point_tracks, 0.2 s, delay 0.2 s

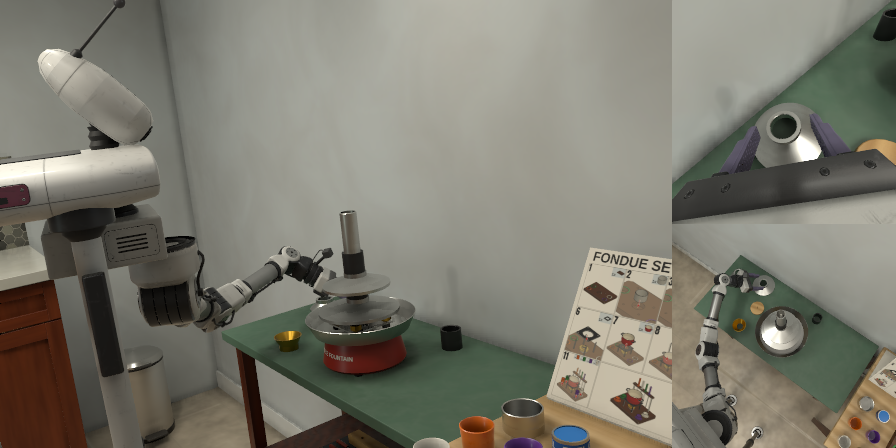R 52 213 1981, 87 48 7, -3 19 -98, 70. Base. Camera 652, -11 -98 -19
0: (317.2, 275.9, 1.973)
1: (352.9, 290.9, 2.025)
2: (352.7, 300.0, 1.937)
base: (0.000, 0.000, 0.000)

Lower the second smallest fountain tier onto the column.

0: (317.7, 276.6, 1.975)
1: (353.2, 291.1, 2.029)
2: (353.5, 300.4, 1.941)
